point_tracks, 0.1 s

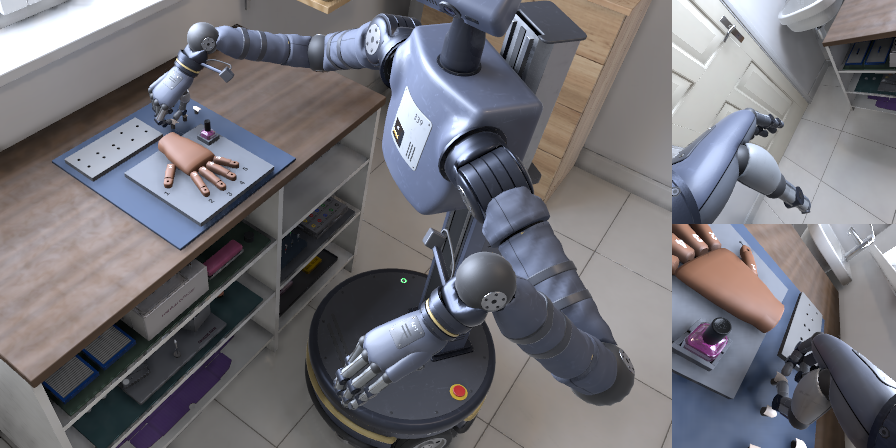R -402 -247 1575, -22 59 78, -63 52 -57, 1, tips 18 34 107, 19 56 108, 6 43 68, -10 40 60, -21 40 55. L 63 211 912, -8 68 73, 95 -17 27, 96, tips 15 12 123, 21 -106 124, 4 -106 125, -13 -107 122, -28 -104 102. Base. Camera 1032, 8 -68 -73
0: (171.0, 84.2, 1.482)
1: (173.4, 119.7, 1.582)
2: (166.7, 123.4, 1.569)
3: (0.018, 0.034, 0.107)
4: (0.019, 0.056, 0.108)
5: (0.006, 0.043, 0.068)
6: (-0.010, 0.040, 0.060)
7: (-0.021, 0.040, 0.055)
10: (392.1, 324.1, 0.825)
11: (417.0, 363.1, 0.928)
12: (340.5, 382.4, 0.896)
13: (0.015, 0.012, 0.123)
14: (0.021, -0.106, 0.124)
15: (0.004, -0.106, 0.125)
16: (-0.013, -0.107, 0.122)
17: (-0.028, -0.104, 0.102)
base: (0.000, 0.000, 0.000)

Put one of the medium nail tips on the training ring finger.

0: (171.0, 77.0, 1.464)
1: (173.2, 113.4, 1.563)
2: (166.7, 117.0, 1.552)
3: (0.018, 0.037, 0.105)
4: (0.019, 0.052, 0.106)
5: (0.006, 0.043, 0.065)
6: (-0.010, 0.041, 0.058)
7: (-0.021, 0.041, 0.053)
10: (392.2, 324.3, 0.825)
11: (417.1, 363.3, 0.928)
12: (340.6, 382.6, 0.896)
